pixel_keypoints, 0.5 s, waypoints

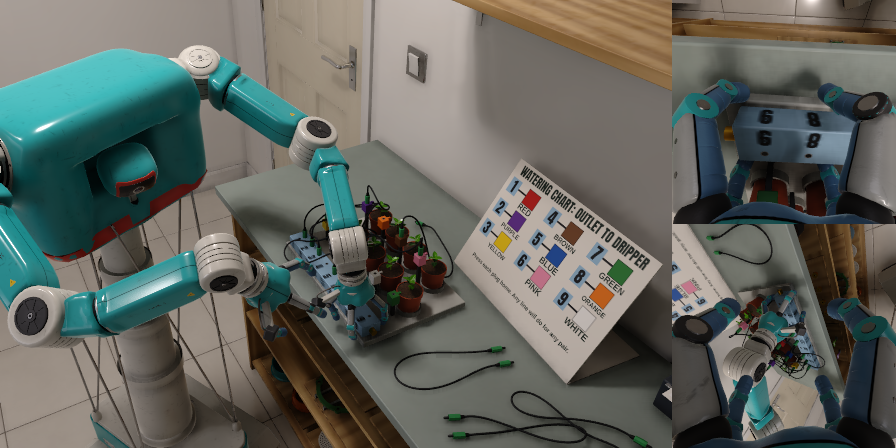R -70 135 1098, 48 36 80, -76 -28 58, 100, tips 0 -57 124, 57 0 123, 0 57 123, -57 0 123. L 48 205 1365, 11 76 64, -97 -6 24, 86, tips 0 47 122, 47 0 123, 0 -53 123, -57 0 123. Base. Camera 1003, 0 -81 -59

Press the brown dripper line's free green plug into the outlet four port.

R420584499486632499434595501t500500500i500500500m500500500r500500500 L515559481497615482543622482t500501500i500500500m500505500r505500500 B500500500
